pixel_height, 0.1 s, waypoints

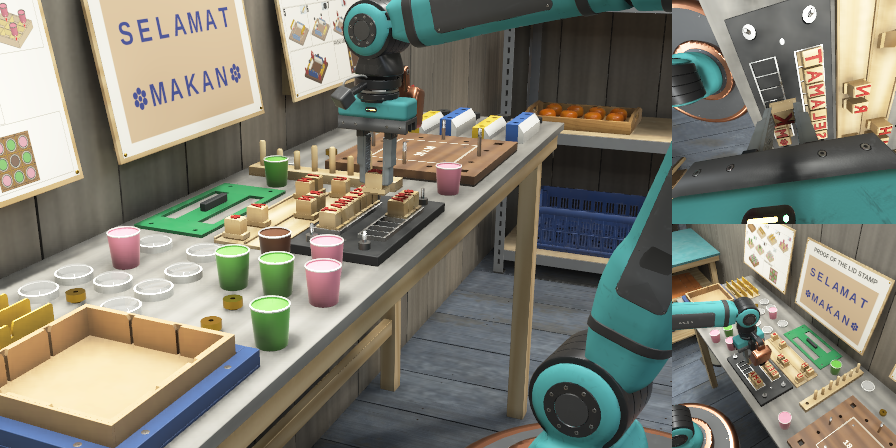R 58 358 1323, -1 100 0, -90 -1 43, 27. Camera 455, 0 31 95, 100 1 0

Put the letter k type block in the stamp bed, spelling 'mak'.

R391181086500500500491
